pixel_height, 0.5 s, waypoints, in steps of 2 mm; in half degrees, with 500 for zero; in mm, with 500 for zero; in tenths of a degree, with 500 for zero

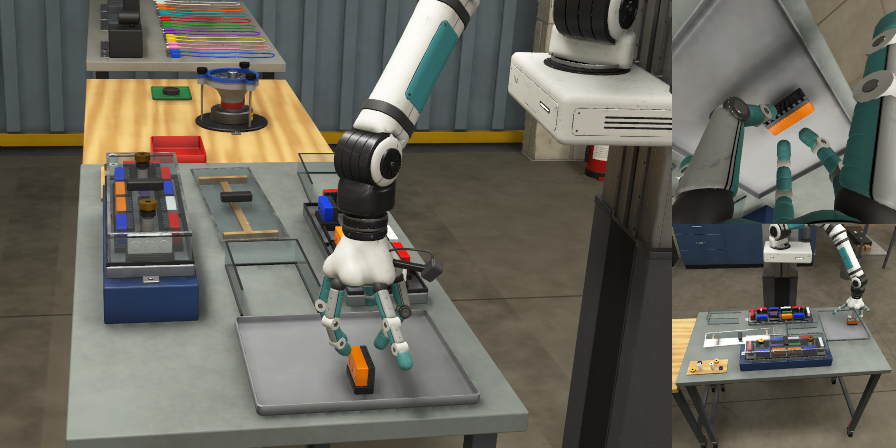R 65 669 1363, 1 100 -7, -99 0 -16, 38, tips 0 -27 147, 113 -37 129, 16 22 147, -16 22 147, -113 -37 129. Base. Camera 1583, 2 35 94, 100 -5 0

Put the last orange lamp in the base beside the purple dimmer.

R358352447500500500475t500508500i501500499m496494500r504494500l500500500 B500500500
